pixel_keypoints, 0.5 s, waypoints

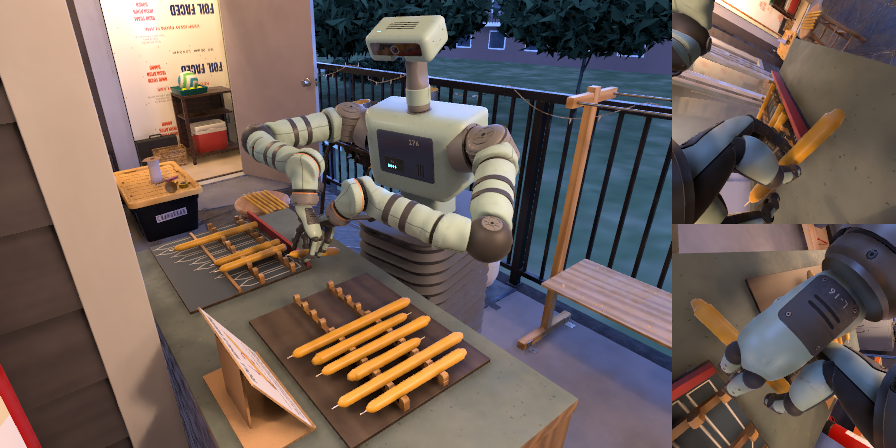R -87 67 1059, -45 77 44, 57 64 -52, 28, tips 12 19 104, 18 60 106, 4 60 105. L -52 67 1097, -25 94 24, 70 35 -63, 15, tips 12 -25 104, 17 -52 105, 4 -53 105. Base. Camera 1468, -4 -90 -44

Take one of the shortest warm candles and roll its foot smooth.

R486482500461536492465546505t501507499i500490498m500493500 L490470500481541504475537496t502482493i500513495m500506498 B500500500
